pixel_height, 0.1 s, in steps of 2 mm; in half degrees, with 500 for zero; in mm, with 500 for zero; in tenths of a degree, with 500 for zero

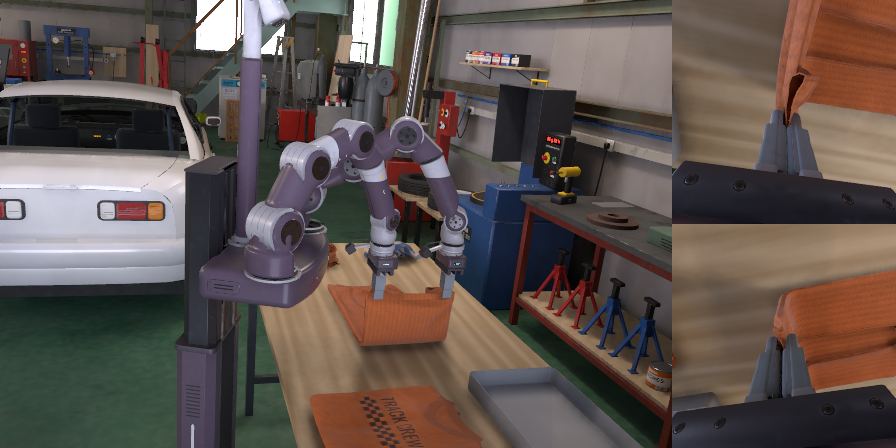R 163 652 1638, 0 100 3, -23 -3 97, 7. L 363 653 1681, 0 100 2, -23 -2 97, 5. Base. Camera 1654, 2 27 96, 100 -7 0

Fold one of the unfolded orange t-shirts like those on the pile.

R374284510499500500499 L442283509499500500495 B500500500
